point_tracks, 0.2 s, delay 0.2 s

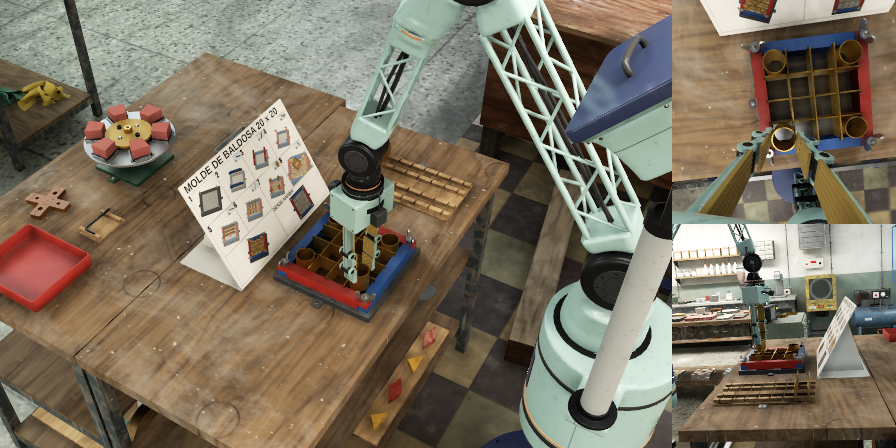R 55 97 1798, 0 73 68, 72 -47 51, 45. Base. Camera 1403, 0 -73 -68
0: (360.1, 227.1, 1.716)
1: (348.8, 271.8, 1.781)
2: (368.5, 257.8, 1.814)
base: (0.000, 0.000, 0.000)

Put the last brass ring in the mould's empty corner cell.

0: (359.8, 234.5, 1.728)
1: (350.3, 277.3, 1.796)
2: (366.6, 265.6, 1.824)
